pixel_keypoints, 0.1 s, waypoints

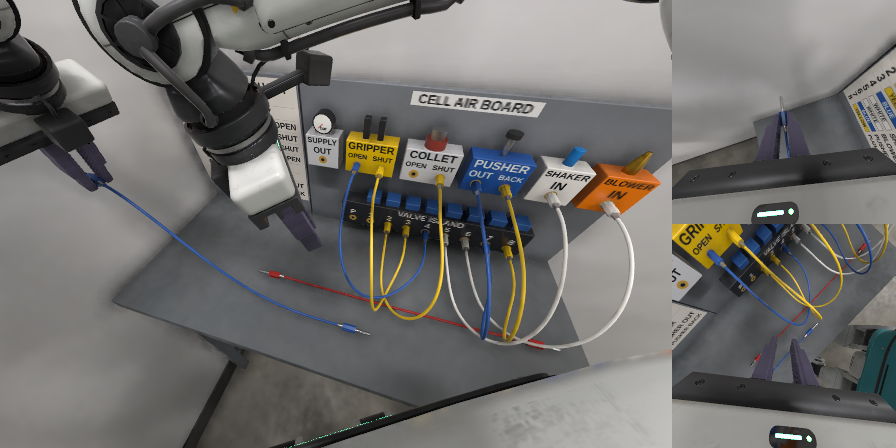R -41 14 346, 25 54 80, 33 73 -60, 24. L -390 -75 370, -43 37 82, 46 -69 55, 13. Base. Head -13 47. Camera 484, 0 -68 -73

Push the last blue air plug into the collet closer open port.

R426476559467532529468568525 L217362543265431521253442542 B500500500 E500498
